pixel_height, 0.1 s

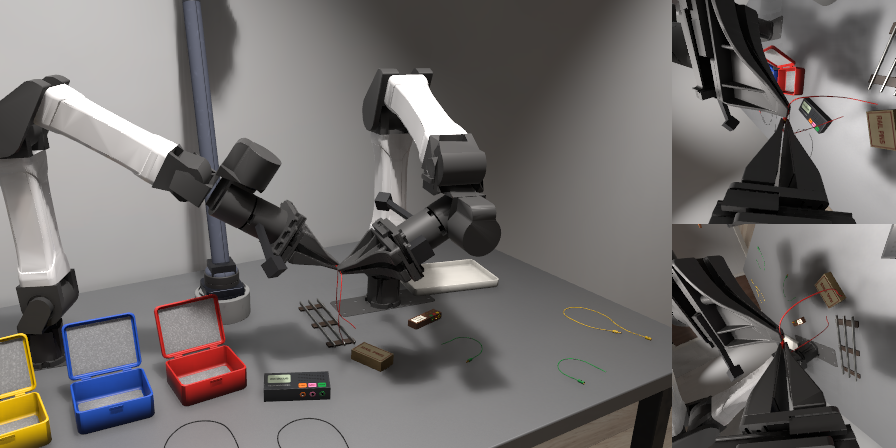R 0 362 899, 80 53 27, -52 85 -9, 4. L 19 363 886, -83 51 -23, 49 86 13, 4. Camera 532, 0 32 95, 100 -2 0

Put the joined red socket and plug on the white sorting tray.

R331262169500500500496 L344266169500500500496
